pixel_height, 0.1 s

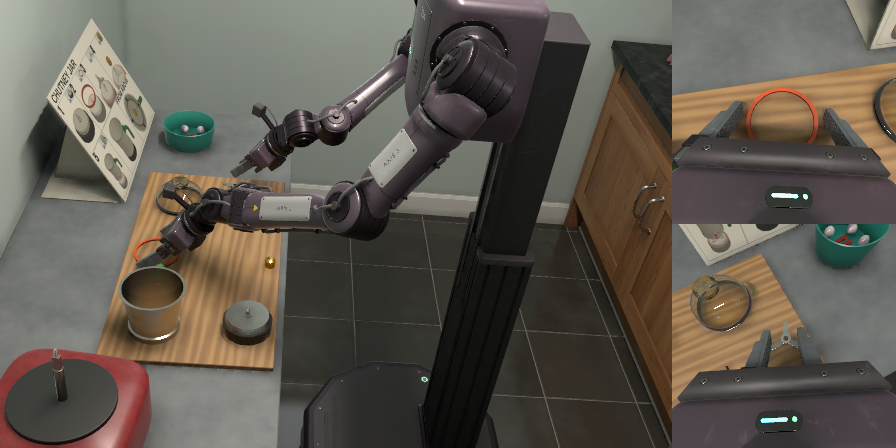R -118 1072 1622, -64 73 26, 38 0 93, 34. L -274 1120 1360, -68 72 17, 25 0 97, 110. Base. Camera 1148, 6 60 80, 99 -10 0

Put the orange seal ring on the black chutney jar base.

R240167075500500500500 L155248025500500499482 B500500500
